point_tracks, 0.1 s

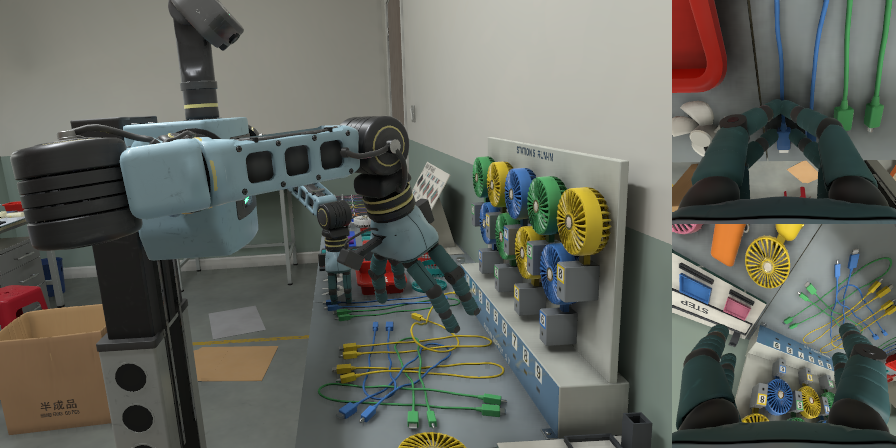R 114 99 675, 34 86 38, -56 -14 81, 112, tips 19 -66 131, 19 66 131, -19 66 131, -19 -66 131. L 14 192 1320, 8 97 21, -3 22 -98, 0, tips 19 2 130, 19 -7 132, -19 -13 131, -19 13 131. Base. Camera 1288, -7 -97 -22
0: (395.0, 219.9, 0.629)
1: (459.8, 312.9, 0.621)
2: (389.1, 286.4, 0.728)
3: (0.019, -0.066, 0.131)
4: (0.019, 0.066, 0.131)
5: (-0.019, 0.066, 0.131)
6: (-0.019, -0.066, 0.131)
10: (336.7, 253.0, 1.294)
11: (340.5, 299.3, 1.310)
12: (340.7, 296.5, 1.330)
13: (0.019, 0.002, 0.130)
14: (0.019, -0.007, 0.132)
15: (-0.019, -0.013, 0.131)
16: (-0.019, 0.013, 0.131)
base: (0.000, 0.000, 0.000)

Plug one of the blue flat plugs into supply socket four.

0: (395.2, 219.8, 0.629)
1: (460.1, 312.9, 0.621)
2: (389.3, 286.4, 0.729)
10: (338.5, 243.4, 1.289)
11: (342.2, 290.0, 1.305)
12: (342.4, 287.3, 1.324)
13: (0.019, -0.030, 0.105)
14: (0.019, 0.040, 0.085)
15: (-0.019, 0.033, 0.091)
16: (-0.019, -0.033, 0.091)
